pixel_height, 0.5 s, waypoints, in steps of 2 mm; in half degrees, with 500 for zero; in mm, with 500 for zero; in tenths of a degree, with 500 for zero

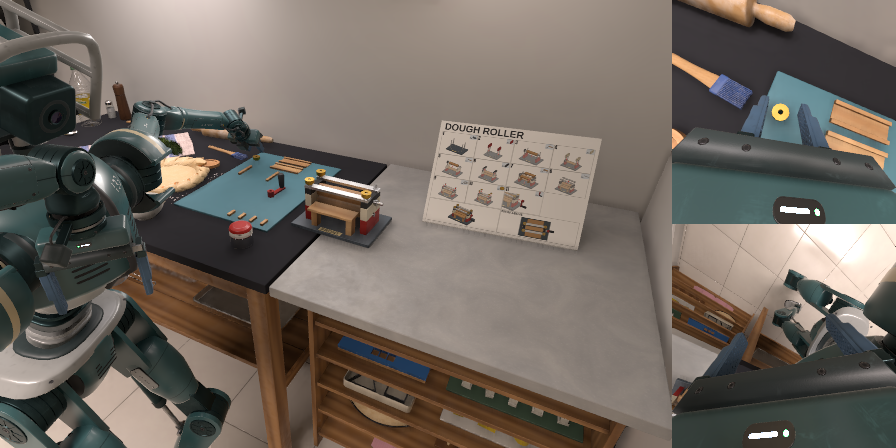R -352 439 507, 0 100 0, -93 -1 -38, 110. L -307 615 1546, 20 72 66, 96 0 -28, 42. Base. Camera 1573, 0 52 85, 100 0 0

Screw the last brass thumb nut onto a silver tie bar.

R105294567 L255155463501500500500 B500500500
